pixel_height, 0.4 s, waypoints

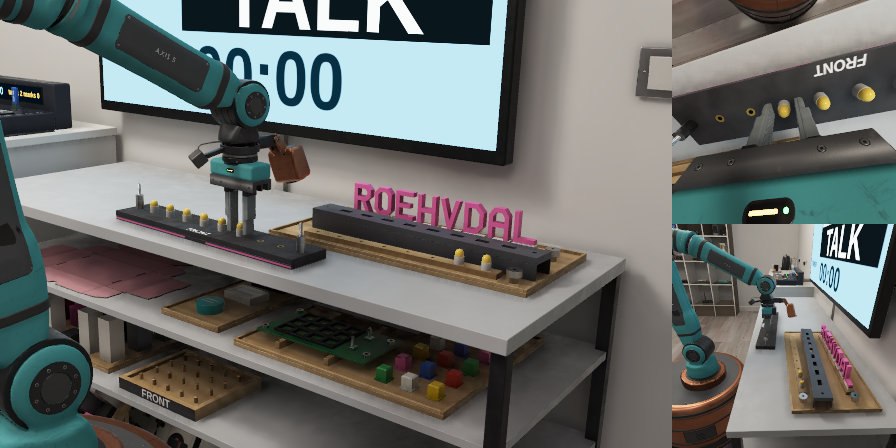R -165 378 1408, 0 100 0, -77 0 64, 29. Base. Camera 416, 1 25 97, 100 -3 0

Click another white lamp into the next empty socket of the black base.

R243214060 B500500500
